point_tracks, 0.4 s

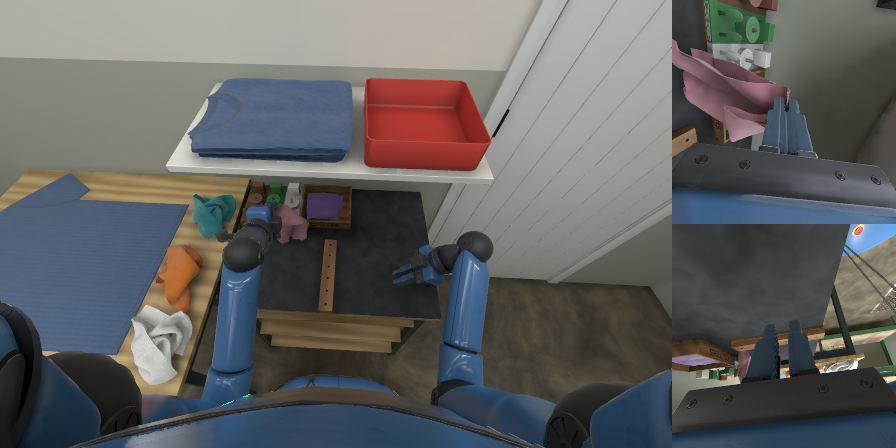R 177 151 759, -60 44 67, -5 81 -58, 15. L -176 -46 739, 4 -49 87, 2 -87 -49, 3. Head 3 54. Camera 794, 0 -58 -81
0: (434.4, 262.2, 0.679)
1: (397.7, 271.0, 0.769)
2: (398.7, 282.8, 0.748)
10: (257.8, 228.3, 0.634)
11: (270.3, 202.4, 0.733)
12: (271.1, 210.0, 0.744)
head: (0.051, 0.950)

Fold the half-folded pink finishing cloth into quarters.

0: (434.4, 262.2, 0.679)
1: (397.7, 271.0, 0.769)
2: (398.7, 282.7, 0.748)
10: (255.9, 236.2, 0.632)
11: (269.0, 212.5, 0.737)
12: (269.5, 219.2, 0.745)
head: (0.053, 0.949)
